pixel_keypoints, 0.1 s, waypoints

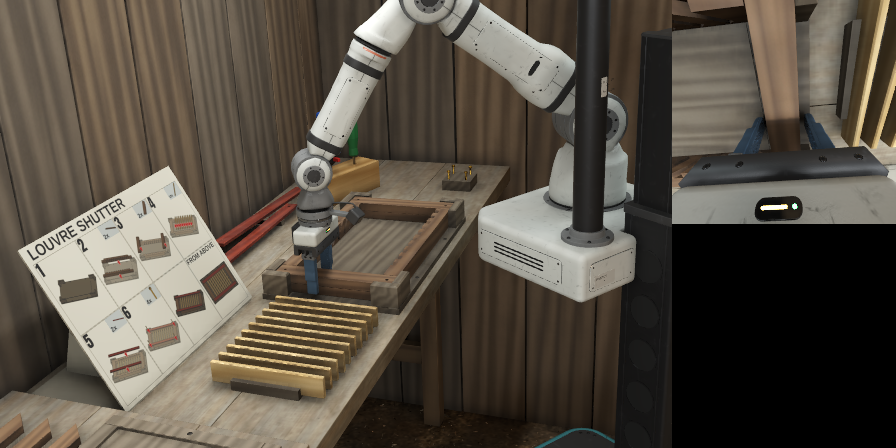R -31 108 1754, 6 93 37, -38 36 -85, 57. Base. Camera 769, -7 -93 -36

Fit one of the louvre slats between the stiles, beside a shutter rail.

R479487497490561497474586497 B501500500
